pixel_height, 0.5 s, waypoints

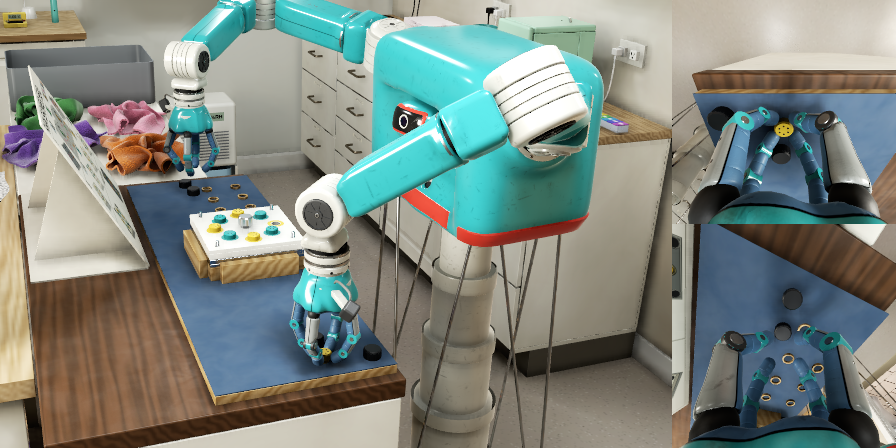R -270 580 1667, 1 100 1, 100 -1 -3, 34, tips 0 -24 123, 24 0 123, 0 24 123, -24 0 123. L 1 623 1040, 0 100 0, -42 0 -91, 20, tips 0 17 123, 17 0 123, 0 -17 123, -16 0 123. Base. Camera 656, 1 39 92, 100 -3 0

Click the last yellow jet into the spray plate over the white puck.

R192165076t500500500i500500500m500500500r500500500 L317314066501498499480t500480488i473500483m500527483r527500483 B500500500
